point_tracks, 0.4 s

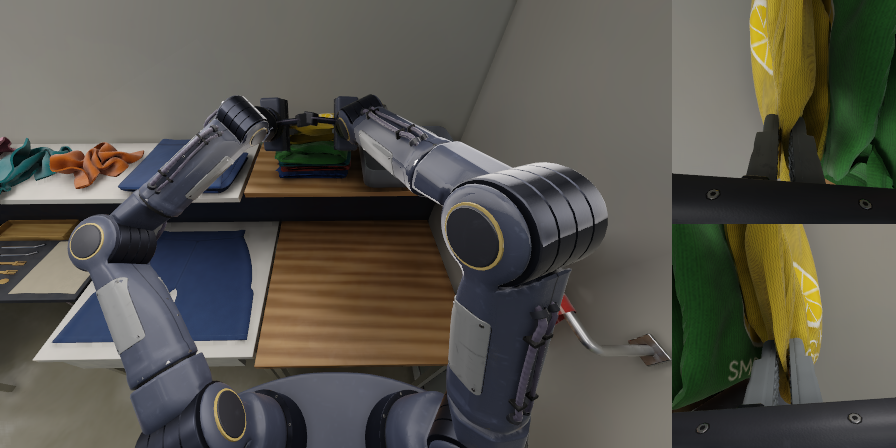R 2 -259 646, -21 -31 93, 0 -95 -32, 8. L -116 -259 648, 24 -32 92, 0 94 33, 8. Base. Head 0 47. Camera 1606, 0 -68 -73
0: (347.1, 123.2, 0.535)
1: (335.8, 131.8, 0.651)
2: (335.8, 120.7, 0.642)
10: (270.0, 124.3, 0.538)
11: (292.1, 132.0, 0.652)
12: (291.5, 121.0, 0.643)
base: (0.000, 0.000, 0.000)
head: (0.002, 0.822)

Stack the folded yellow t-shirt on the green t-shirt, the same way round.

0: (347.2, 128.9, 0.529)
1: (335.8, 137.8, 0.645)
2: (335.8, 126.8, 0.637)
10: (269.7, 129.8, 0.532)
11: (291.9, 137.8, 0.647)
12: (291.5, 127.9, 0.640)
